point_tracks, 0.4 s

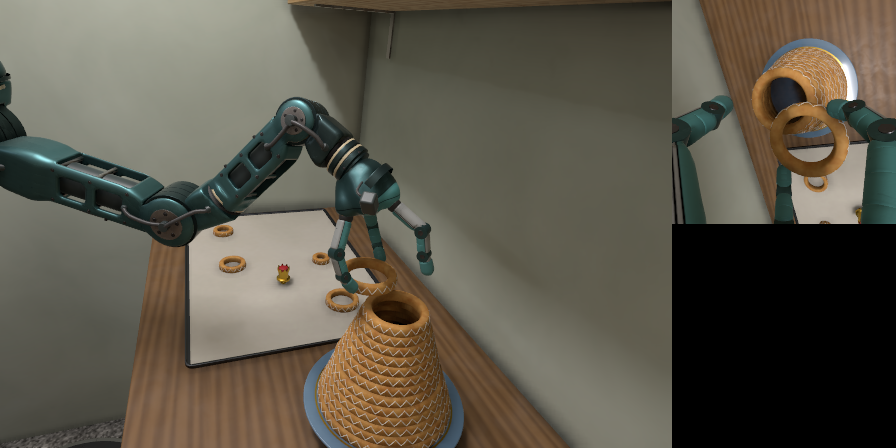R 71 64 602, 25 94 25, -84 8 54, 104, tips 0 -66 152, 50 29 153, -49 29 153. Base. Camera 583, 7 -90 -43
0: (363.5, 189.0, 0.572)
1: (422.1, 265.0, 0.568)
2: (347.0, 267.1, 0.635)
3: (0.000, -0.066, 0.152)
4: (0.050, 0.029, 0.153)
5: (-0.049, 0.029, 0.153)
base: (0.000, 0.000, 0.000)

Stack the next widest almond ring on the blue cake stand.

0: (395.1, 207.1, 0.546)
1: (452.0, 285.9, 0.548)
2: (379.7, 286.7, 0.606)
3: (0.000, -0.066, 0.153)
4: (0.037, 0.022, 0.152)
5: (-0.037, 0.022, 0.152)
